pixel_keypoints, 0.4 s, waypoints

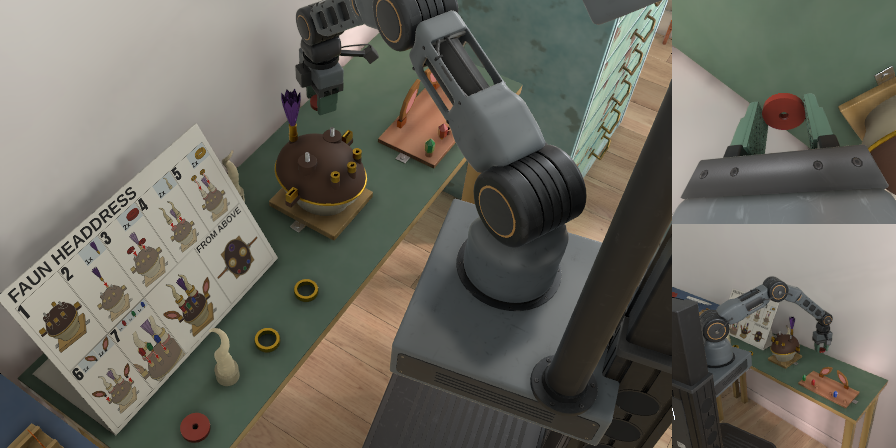R -29 -252 1584, -1 63 78, 43 71 -56, 44. Base. Camera 1152, 0 -63 -78

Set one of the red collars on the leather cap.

R493241396487305402499332403
